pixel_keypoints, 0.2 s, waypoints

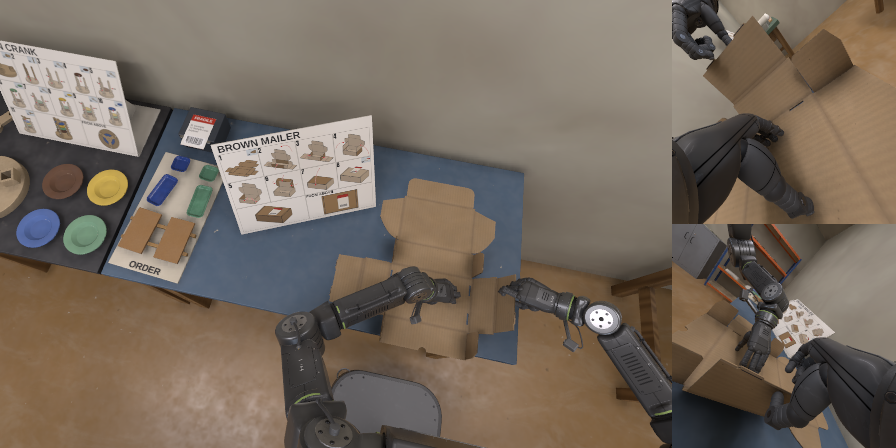R 432 186 968, -34 16 93, -81 -56 -20, 18, tips 15 18 90, 14 61 91, 5 37 62, -8 34 55, -18 33 50. L 283 216 1082, 1 35 94, -100 4 0, 81, tips 13 8 103, 18 -89 104, 3 -90 105, -11 -90 102, -23 -87 86. Base. Camera 1098, 1 -36 -93

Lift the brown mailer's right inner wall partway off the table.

R680595493651603493641594497t501501500i500500500m500500500r500500499l500500500 L609602509581615506615613509t500498500i500500501m500497502r500500500l500499499 B500499500
